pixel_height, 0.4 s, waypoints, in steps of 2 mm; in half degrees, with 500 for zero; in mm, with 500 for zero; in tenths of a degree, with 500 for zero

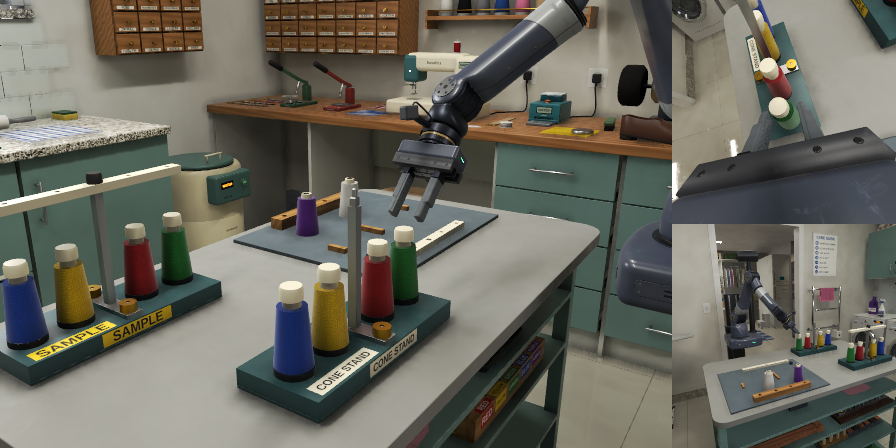R 115 294 985, -42 74 -53, -78 0 62, 39. Base. Camera 1274, 0 31 95, 100 1 0

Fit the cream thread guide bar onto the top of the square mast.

R419206471507497495500 B500500500
